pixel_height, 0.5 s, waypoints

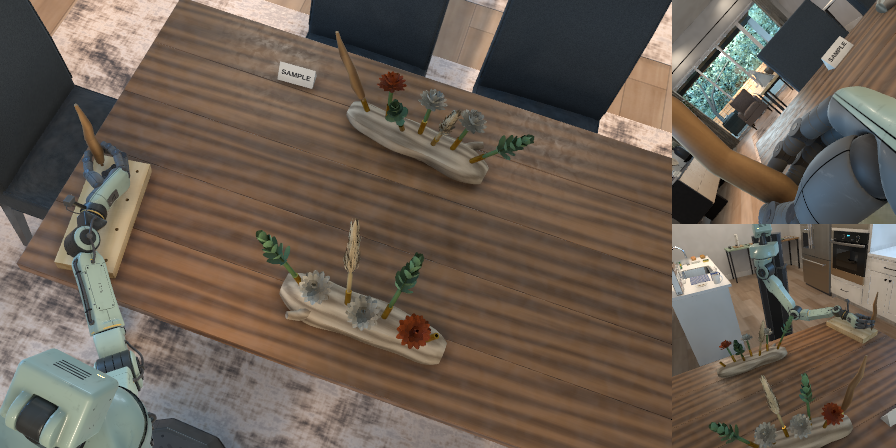R -478 1640 1030, -47 9 88, 88 0 47, 25, tips 20 32 149, 31 75 150, 8 77 150, -13 49 70. Camera 1746, 8 89 46, 100 -9 0

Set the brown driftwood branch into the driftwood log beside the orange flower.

R095145139500500500485t501511498i499496499m500494498r499503497
